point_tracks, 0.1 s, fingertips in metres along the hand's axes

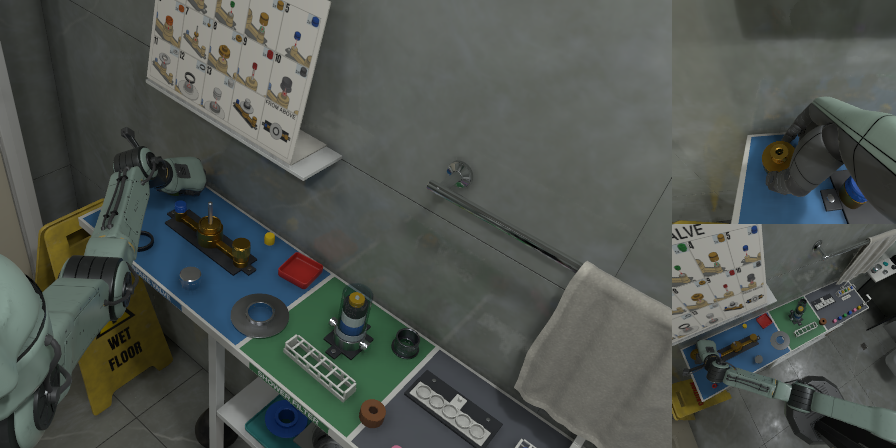R -383 -97 1540, -36 27 89, 88 -21 42, 33, tips 20 18 149, 20 89 150, 8 52 84, -13 49 76. Camera 988, 12 -76 -64
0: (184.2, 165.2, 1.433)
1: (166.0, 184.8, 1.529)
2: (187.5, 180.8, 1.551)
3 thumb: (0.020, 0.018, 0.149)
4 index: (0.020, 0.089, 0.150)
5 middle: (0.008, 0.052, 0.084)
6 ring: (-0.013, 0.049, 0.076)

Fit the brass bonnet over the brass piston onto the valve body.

0: (188.0, 162.0, 1.407)
1: (172.4, 181.3, 1.506)
2: (188.0, 178.2, 1.522)
3 thumb: (0.022, 0.045, 0.144)
4 index: (0.024, 0.063, 0.144)
5 middle: (0.008, 0.052, 0.080)
6 ring: (-0.014, 0.049, 0.073)
